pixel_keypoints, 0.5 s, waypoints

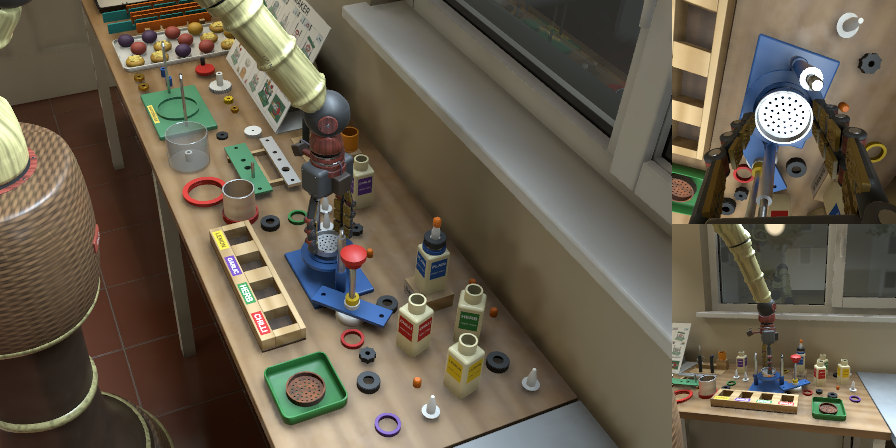R -15 22 1605, 0 78 63, 72 -44 54, 68. Base. Camera 2001, 1 -77 -64

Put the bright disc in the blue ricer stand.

R491450505477536506506509503 B501500500
